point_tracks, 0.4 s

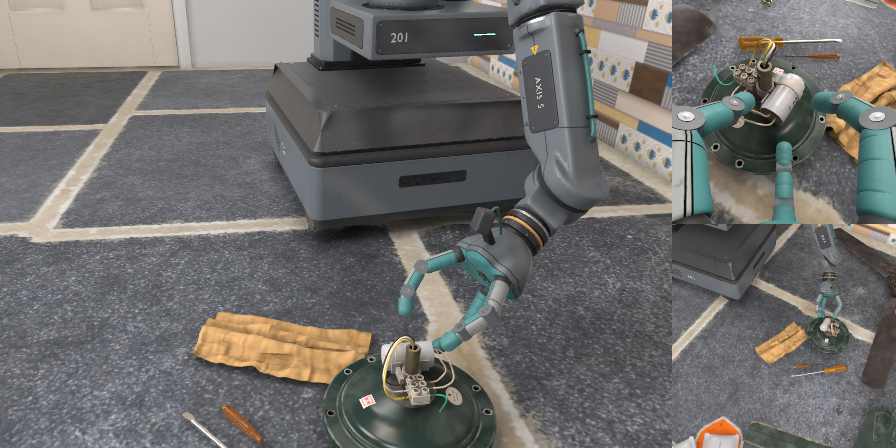R 116 125 680, -70 69 -17, -34 -11 93, 61, tips 0 -39 147, 33 19 146, -34 19 146. Camera 527, 1 -89 -45
0: (498.0, 257.3, 0.701)
1: (450.7, 338.6, 0.642)
2: (416.3, 319.2, 0.718)
3: (0.000, -0.039, 0.147)
4: (0.033, 0.019, 0.146)
5: (-0.034, 0.019, 0.146)

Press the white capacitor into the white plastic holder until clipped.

0: (512.3, 207.7, 0.709)
1: (466.8, 283.6, 0.650)
2: (431.0, 270.1, 0.726)
5: (-0.034, 0.019, 0.147)
